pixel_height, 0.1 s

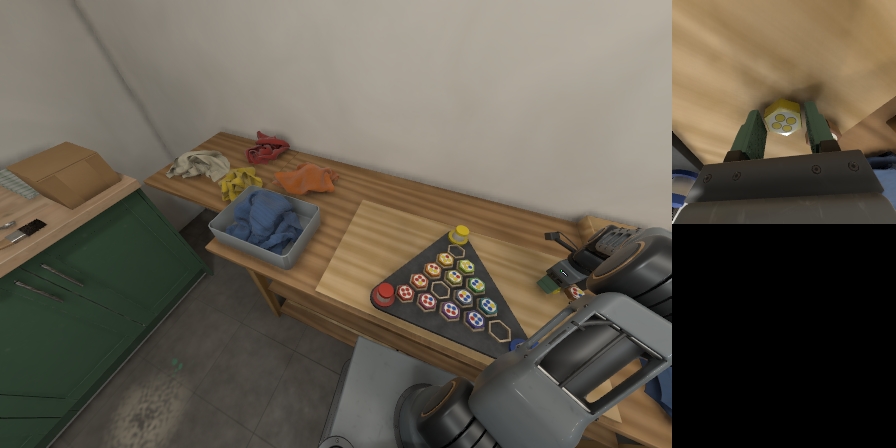R 625 601 287, 0 100 -1, 96 1 29, 49. Base. Camera 635, 0 76 65, 100 0 0

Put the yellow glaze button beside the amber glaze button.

R552283033500500500484 B500500500
